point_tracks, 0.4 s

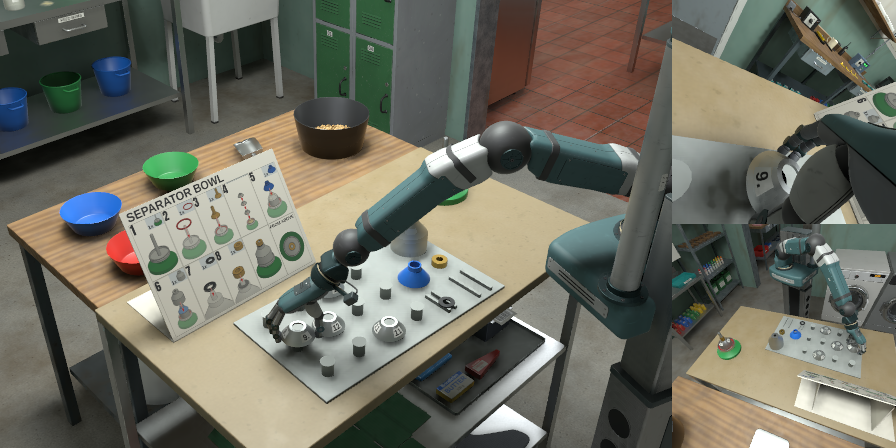R -81 232 1657, 0 83 55, -100 4 -6, 69, tips 15 4 124, 24 87 125, 6 88 125. Base. Camera 1158, 0 -83 -55
0: (295.2, 288.0, 1.591)
1: (317.6, 331.6, 1.660)
2: (275.5, 333.6, 1.655)
3: (0.015, 0.004, 0.124)
4: (0.024, 0.087, 0.125)
5: (0.006, 0.088, 0.125)
base: (0.000, 0.000, 0.000)

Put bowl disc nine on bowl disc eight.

0: (311.7, 255.6, 1.618)
1: (330.0, 300.7, 1.684)
2: (295.6, 300.7, 1.685)
3: (0.016, 0.009, 0.125)
4: (0.024, 0.085, 0.125)
5: (0.006, 0.085, 0.125)
